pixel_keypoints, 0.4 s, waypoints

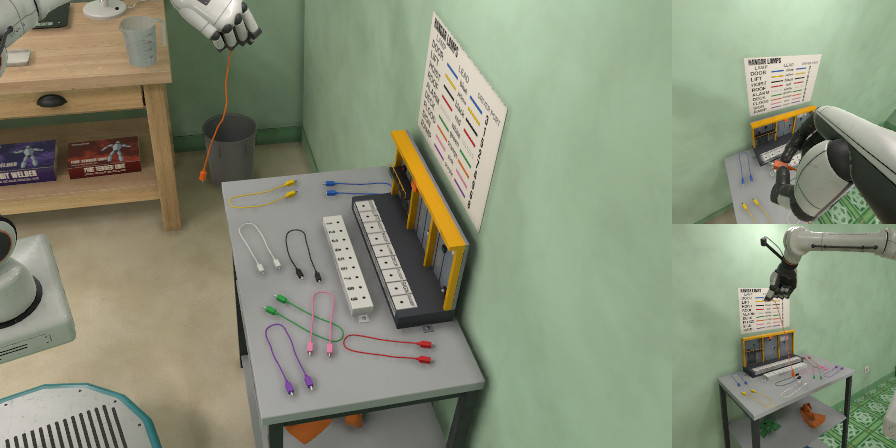R -214 -413 1606, 23 41 88, 84 38 -40, 0, tips 25 51 154, 26 79 157, 9 64 89, -14 61 79, -31 59 72. Base. Camera 2033, 4 -76 -65

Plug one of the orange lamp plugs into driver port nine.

R385172500t501507497i501493496m500500499r500500499l501500500
